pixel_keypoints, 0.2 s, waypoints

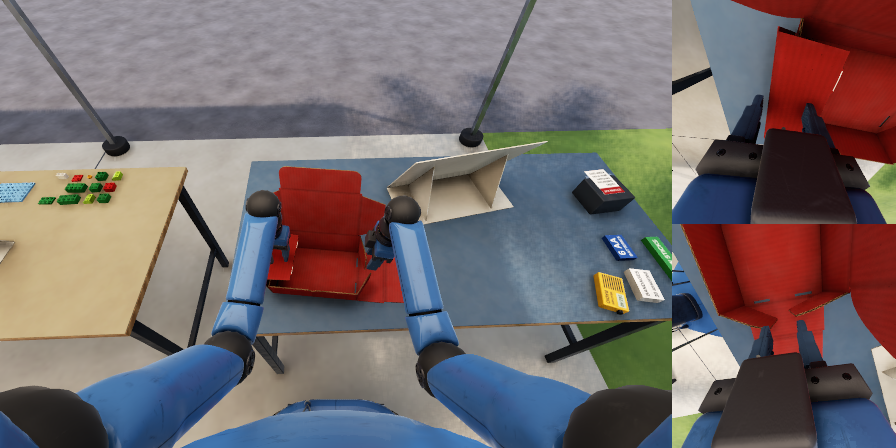R 103 99 848, -20 56 81, 8 -81 58, 36. L -177 88 869, -6 57 82, 99 11 -1, 57. Base. Head 0 54. Camera 1634, 0 -59 -81

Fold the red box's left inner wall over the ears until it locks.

R550518500535572489535531511 L427514510452548504424546514 B500500500 E501500
